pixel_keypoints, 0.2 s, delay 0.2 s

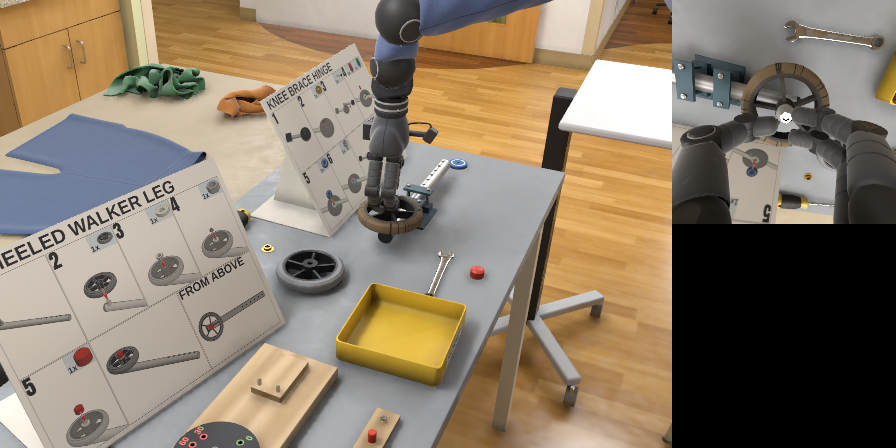R 97 -46 1374, 0 86 51, -28 48 -83, 13, tips 0 -19 159, 15 17 160, -15 16 160. Base. Camera 1585, 1 -86 -51

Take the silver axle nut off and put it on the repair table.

R554376503558459497546464509t500500500i500500500m500500500
